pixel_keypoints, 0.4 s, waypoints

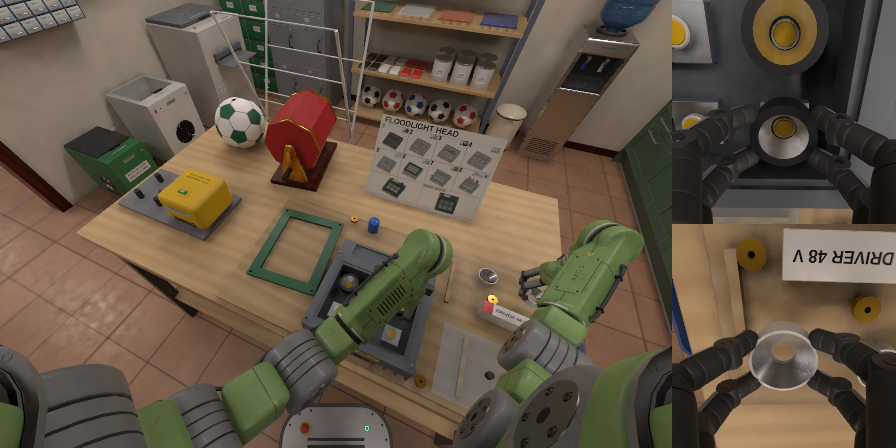R 549 194 746, 0 62 78, -91 -32 25, 37, tips 19 -26 146, 18 26 146, -18 26 146, -18 -27 146. L 175 210 725, 0 62 79, 42 -71 56, 38, tips 19 27 146, 18 -28 147, -18 -27 146, -18 26 146. Base. Head 0 52. Camera 791, 0 -62 -79

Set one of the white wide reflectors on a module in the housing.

R727573500706608503690600497t499505499i500491498m500492498r500510497 L574586500567600503560633497t500503500i500497499m500497500r500503500
